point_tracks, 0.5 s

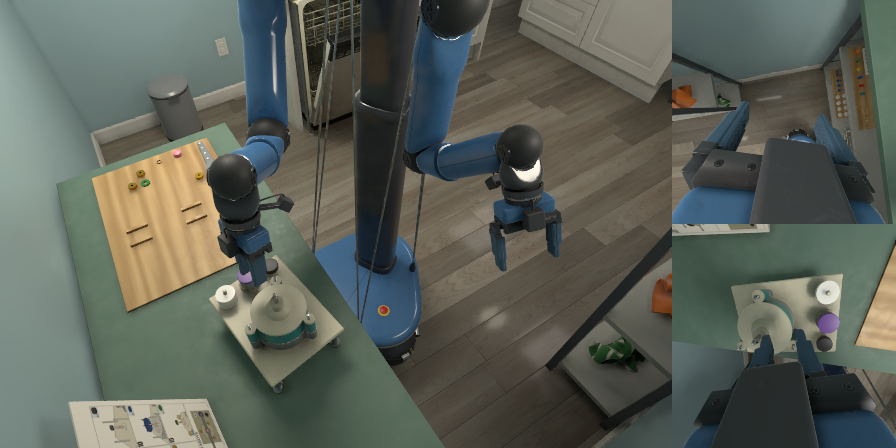R -163 95 833, 3 77 63, -69 -44 57, 34. L 371 62 825, 25 87 42, -96 26 2, 94. Base. Camera 930, -4 -63 -78
0: (241.7, 224.5, 0.757)
1: (260.2, 278.8, 0.818)
2: (244.1, 264.8, 0.848)
10: (522.2, 199.3, 0.775)
11: (497.6, 262.4, 0.827)
12: (554.8, 247.1, 0.824)
base: (0.000, 0.000, 0.000)

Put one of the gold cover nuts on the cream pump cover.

0: (205.7, 199.3, 0.849)
1: (223.7, 249.4, 0.912)
2: (206.3, 239.7, 0.936)
10: (521.8, 199.0, 0.775)
11: (497.3, 262.2, 0.827)
12: (554.6, 246.9, 0.824)
